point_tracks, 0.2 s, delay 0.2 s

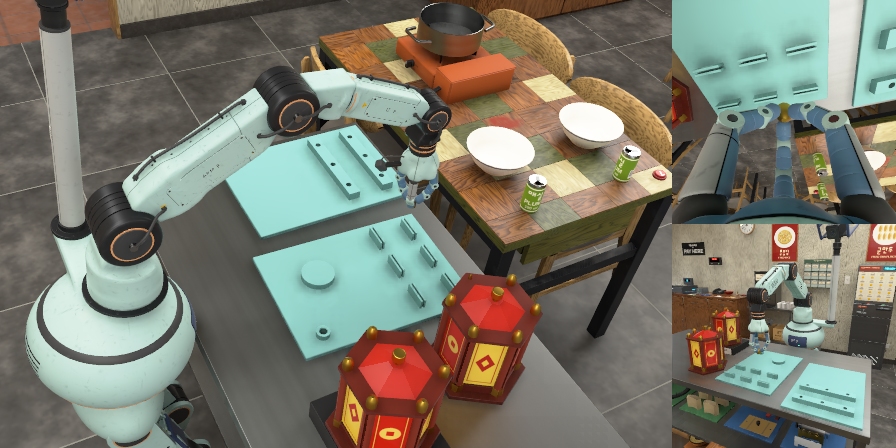R 177 -58 1800, -7 71 71, 28 -67 69, 12, tips 0 -13 146, 12 7 146, -13 7 146. Base. Camera 2186, 8 -72 -69
0: (418.8, 158.4, 1.716)
1: (409.9, 202.3, 1.790)
2: (412.8, 193.5, 1.811)
3: (0.000, -0.013, 0.146)
4: (0.012, 0.007, 0.146)
5: (-0.013, 0.007, 0.146)
base: (0.000, 0.000, 0.000)

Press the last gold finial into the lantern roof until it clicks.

0: (441.5, 174.9, 1.634)
1: (431.8, 218.9, 1.711)
2: (433.9, 213.0, 1.725)
3: (0.000, 0.000, 0.140)
4: (-0.004, -0.004, 0.136)
5: (0.003, -0.001, 0.136)
